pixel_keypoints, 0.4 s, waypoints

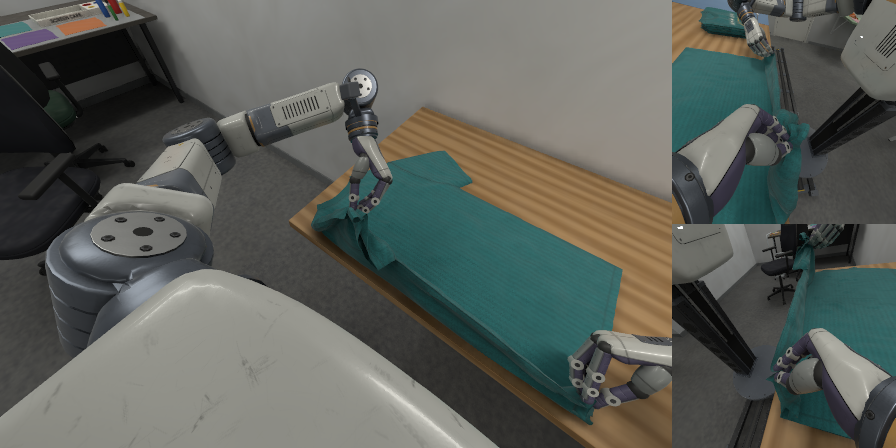R 395 265 393, -45 86 26, -73 -52 45, 0, tips 14 37 125, 22 49 125, 6 51 125, -12 48 122, -28 49 109. L 36 -34 508, -47 86 21, -85 -51 17, 0, tips 17 -47 123, 19 -62 125, 5 -45 125, -12 -49 122, -28 -51 109. Base. Head 39 54. Camera 560, 0 -58 -81

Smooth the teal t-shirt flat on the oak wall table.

R802657548t506540478i496478488m499490494r500501500l500500500 L554398583522470579530476579t503468480i501520492m500509494r500500500l501499500 B500500500
